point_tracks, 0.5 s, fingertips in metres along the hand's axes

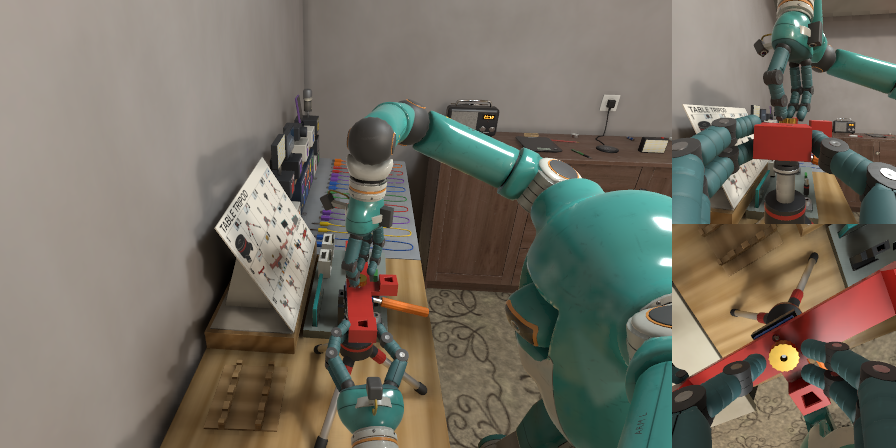R 43 84 784, -5 89 45, 45 -39 80, 28, tips 0 -24 145, 12 22 147, -12 22 146. L 41 166 685, -5 -73 68, 100 0 8, 35, tips 0 26 145, 12 -27 146, -12 -26 146. Base. Camera 747, 1 -88 -47
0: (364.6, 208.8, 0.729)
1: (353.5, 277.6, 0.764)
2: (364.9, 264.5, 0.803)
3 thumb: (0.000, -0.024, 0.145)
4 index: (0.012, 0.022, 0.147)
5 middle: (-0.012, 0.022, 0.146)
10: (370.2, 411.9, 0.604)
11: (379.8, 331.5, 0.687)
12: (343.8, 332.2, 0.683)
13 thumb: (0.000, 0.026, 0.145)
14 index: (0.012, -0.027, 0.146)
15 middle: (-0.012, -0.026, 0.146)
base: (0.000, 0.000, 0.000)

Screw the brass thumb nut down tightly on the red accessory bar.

0: (365.0, 208.9, 0.730)
1: (368.3, 278.0, 0.766)
2: (352.3, 264.6, 0.802)
5 middle: (-0.012, 0.021, 0.146)
10: (370.4, 411.8, 0.604)
11: (375.1, 331.5, 0.687)
12: (348.6, 332.0, 0.684)
13 thumb: (0.000, -0.008, 0.129)
14 index: (0.012, 0.003, 0.135)
15 middle: (-0.012, 0.004, 0.134)
